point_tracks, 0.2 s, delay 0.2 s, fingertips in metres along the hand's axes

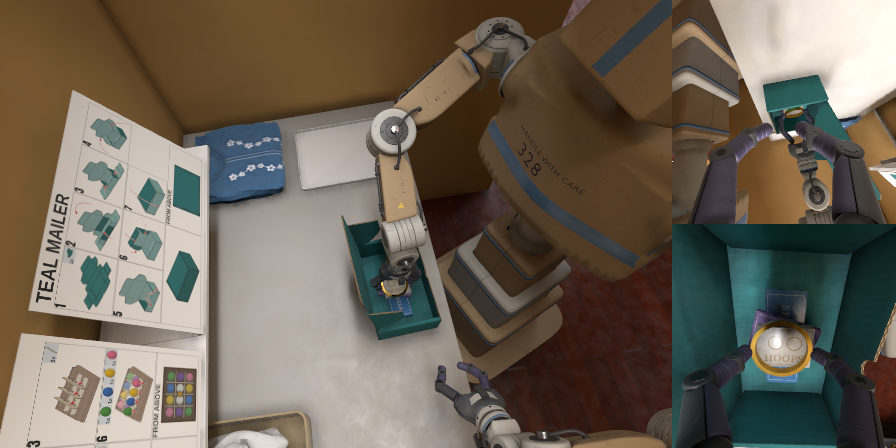R 160 159 1123, 9 45 89, 98 -22 1, 67, tips 0 -45 146, 0 39 146. L 250 311 904, -19 -27 94, -98 12 -16, 26, tips 0 21 146, 0 -21 147. Base. Camera 1942, -9 -45 -89
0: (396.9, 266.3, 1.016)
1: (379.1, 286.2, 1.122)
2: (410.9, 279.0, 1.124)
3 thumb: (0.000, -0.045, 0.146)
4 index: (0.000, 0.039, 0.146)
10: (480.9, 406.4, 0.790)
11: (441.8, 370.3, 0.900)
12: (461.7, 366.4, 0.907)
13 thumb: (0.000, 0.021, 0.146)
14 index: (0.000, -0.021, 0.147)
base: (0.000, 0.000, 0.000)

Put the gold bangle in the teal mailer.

0: (396.5, 265.5, 1.018)
1: (381.3, 284.8, 1.123)
2: (407.9, 278.9, 1.125)
3 thumb: (0.000, -0.031, 0.145)
4 index: (0.000, 0.019, 0.143)
10: (480.8, 406.4, 0.790)
11: (441.7, 370.2, 0.900)
12: (461.7, 366.3, 0.907)
